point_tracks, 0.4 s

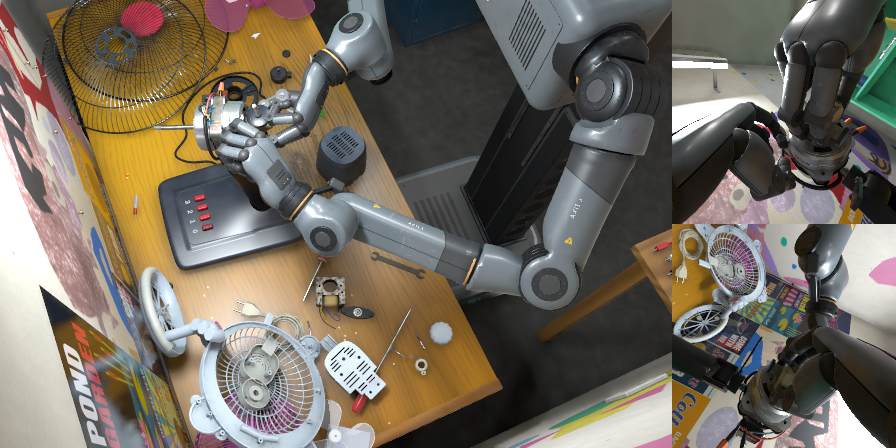R -130 -169 1119, -96 20 18, 12 92 -36, 29, tips 15 24 123, 26 70 125, 6 70 126, -14 43 57. L -182 -125 1083, -84 -25 48, 18 71 68, 4, tips 17 -32 108, 25 -60 109, 6 -44 75, -13 -41 66. Base. Camera 1384, 4 -38 -93
0: (326.0, 106.1, 1.097)
1: (256.3, 110.0, 1.128)
2: (258.7, 135.4, 1.110)
3: (0.015, 0.024, 0.123)
4: (0.026, 0.070, 0.125)
5: (0.006, 0.070, 0.126)
6: (-0.014, 0.043, 0.057)
10: (282.8, 161.0, 1.026)
11: (225.5, 151.8, 1.091)
12: (221.2, 140.4, 1.075)
13: (0.017, -0.032, 0.108)
14: (0.025, -0.060, 0.109)
15: (0.006, -0.044, 0.075)
16: (-0.013, -0.041, 0.066)
base: (0.000, 0.000, 0.000)

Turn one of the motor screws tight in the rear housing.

0: (326.9, 105.7, 1.097)
1: (257.5, 113.0, 1.125)
2: (259.0, 130.8, 1.112)
3: (0.026, 0.080, 0.089)
4: (0.023, 0.037, 0.112)
5: (0.006, 0.036, 0.108)
6: (-0.013, 0.043, 0.057)
10: (279.0, 158.2, 1.027)
11: (221.9, 149.2, 1.092)
12: (217.6, 137.7, 1.076)
14: (0.026, -0.060, 0.109)
base: (0.000, 0.000, 0.001)
